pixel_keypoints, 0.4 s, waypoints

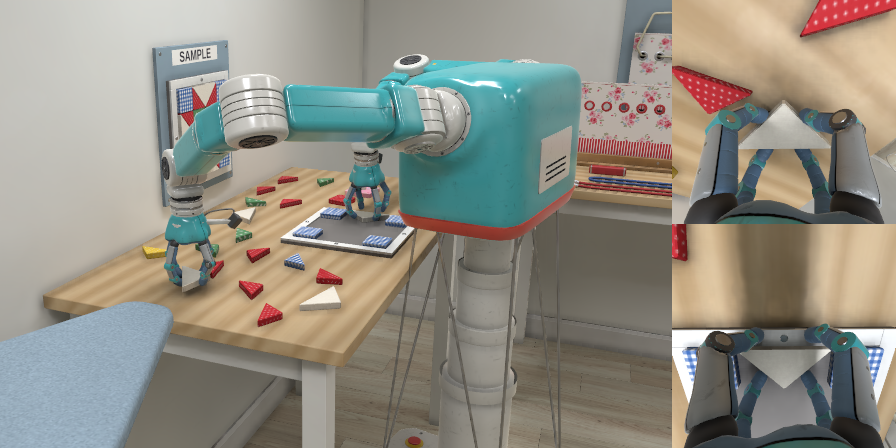R 79 -33 1757, 5 90 43, 41 37 -83, 62, tips 0 -37 123, 38 0 123, 0 38 123, -38 0 123. L -277 99 1352, -2 95 31, 83 18 -52, 44, tips 0 31 122, 31 0 122, 0 -27 121, -27 0 121. Base. Camera 535, 1 -95 -31

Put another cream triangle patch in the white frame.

R531397504526460499538474502t500500500i500500500m500500500r500500500 L373458517386551522364545511t500476489i466502483m502527487r527502487 B500500500
